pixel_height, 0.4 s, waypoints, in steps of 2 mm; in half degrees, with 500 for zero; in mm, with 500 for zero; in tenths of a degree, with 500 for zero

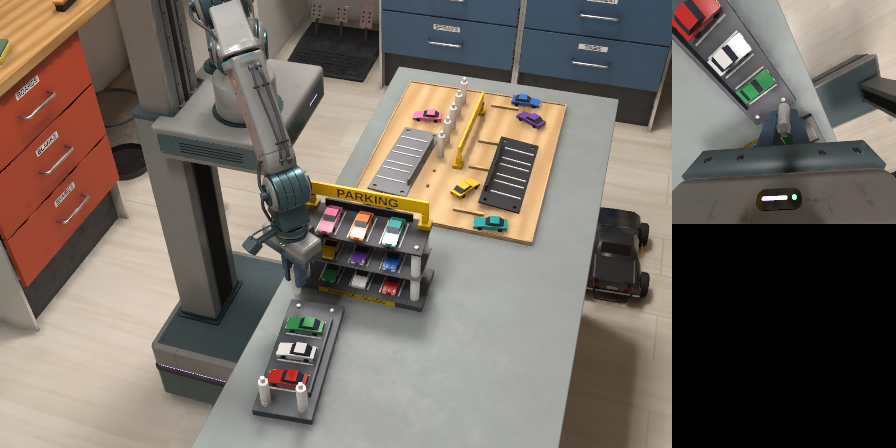R -123 1116 1075, -1 100 1, -73 -2 68, 17. Base. Camera 2041, -3 67 74, 100 4 0

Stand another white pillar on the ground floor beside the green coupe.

R295280456500500501483 B500500500
